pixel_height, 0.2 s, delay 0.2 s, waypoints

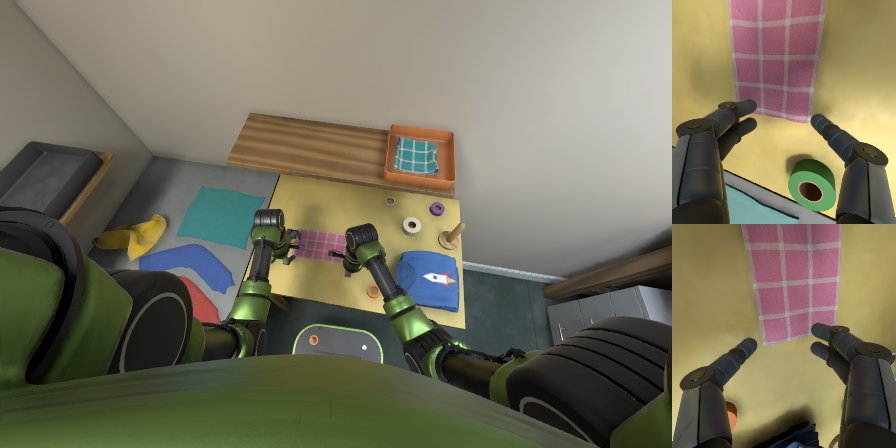R 51 908 326, -5 92 39, 17 -38 91, 59, tips 0 -39 146, 12 38 147, -12 37 147. L -158 908 368, 24 91 33, -17 37 -91, 60, tips 0 39 145, 12 -38 146, -12 -38 147. Base. Camera 957, 0 89 46, 100 0 0

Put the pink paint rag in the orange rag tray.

R351255058501505505501t500500500i500500500m500500500 L294245056498491502501t500500500i500500500m500500500 B500500501
